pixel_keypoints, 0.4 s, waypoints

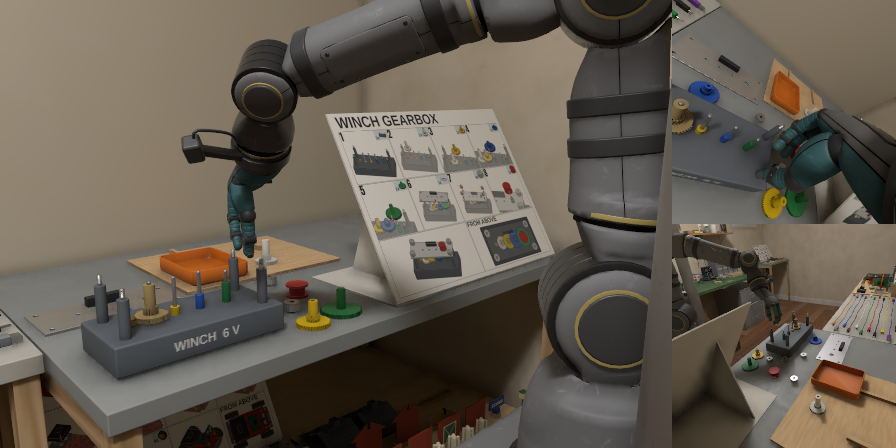R -109 24 732, 1 98 21, -30 -19 93, 22, tips 12 22 105, 20 57 105, 6 56 105. Base. Camera 290, -1 -98 -20

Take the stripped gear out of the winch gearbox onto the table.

R304407441320570448305559440t500500500i500500500m500500500 B500500500
